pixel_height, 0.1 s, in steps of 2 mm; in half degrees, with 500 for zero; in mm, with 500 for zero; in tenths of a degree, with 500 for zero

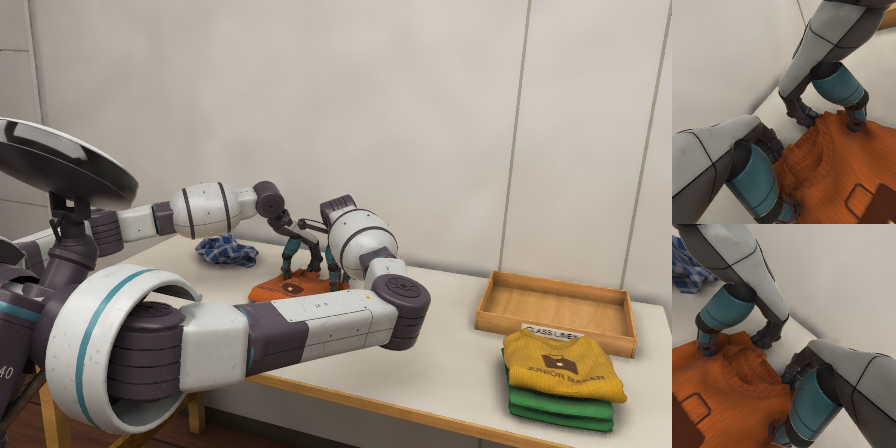R 20 663 1583, -2 100 -9, 22 9 97, 60, tips 21 18 153, 30 101 154, 6 97 154. L -88 663 1647, -6 100 -6, -77 -9 -64, 67, tips 21 -15 153, 29 -105 155, 6 -100 155. Base. Camera 1487, 1 30 96, 100 -3 0

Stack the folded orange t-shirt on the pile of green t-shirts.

R335284409496499501492t500504500i500495500m500495500 L298274410498501503492t501496500i500504500m500505500 B500500500
